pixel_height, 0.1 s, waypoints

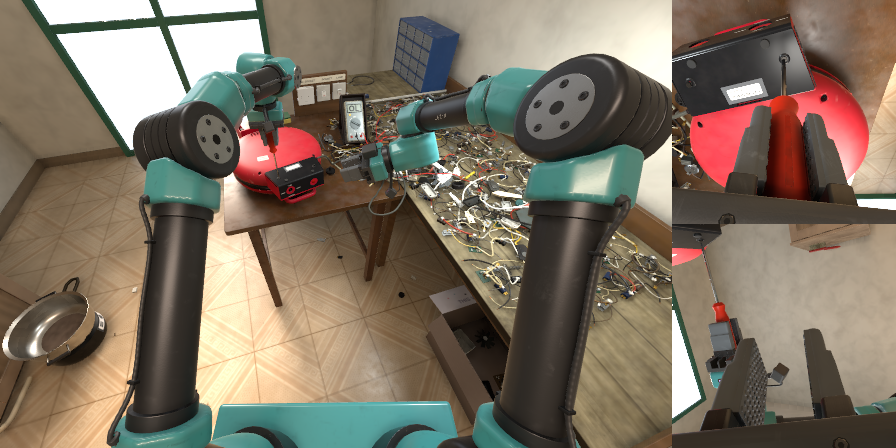R 29 459 594, -92 38 7, -8 0 -100, 29. L -196 458 745, 1 100 1, -100 1 -9, 21. Camera 739, 0 75 66, 100 0 0

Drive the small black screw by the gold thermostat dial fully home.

R346170280500500500499 L270138281499472499479
